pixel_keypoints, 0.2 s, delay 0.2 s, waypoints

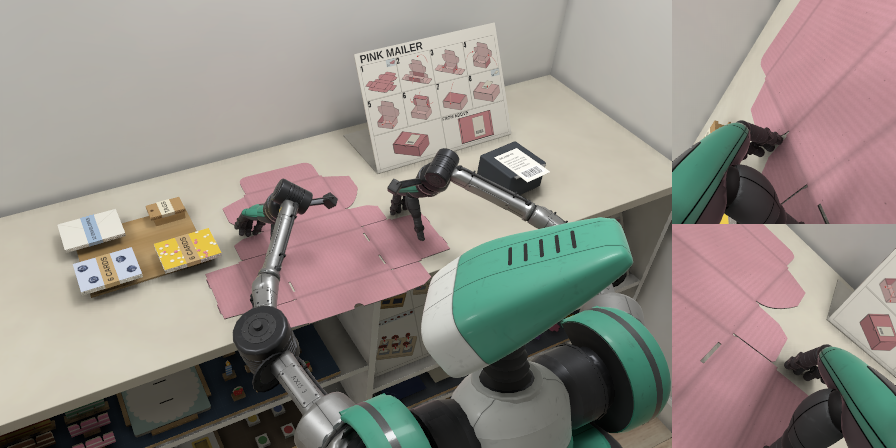R 165 -4 1622, 4 82 57, -43 -50 75, 96, tips 15 -12 123, 21 106 124, 4 108 125, -13 107 122, -28 104 102. L -163 50 1562, -23 83 51, 44 55 -71, 96, tips 15 12 123, 21 -107 124, 4 -107 125, -13 -107 122, -28 -104 102. Base. Camera 1890, 2 -75 -66

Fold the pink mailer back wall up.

R571433499584518498558481498t500500500i500500500m500496500r500500500l500500500 L439465501439557500420513500t500500500i501503502m501502501 B500500500
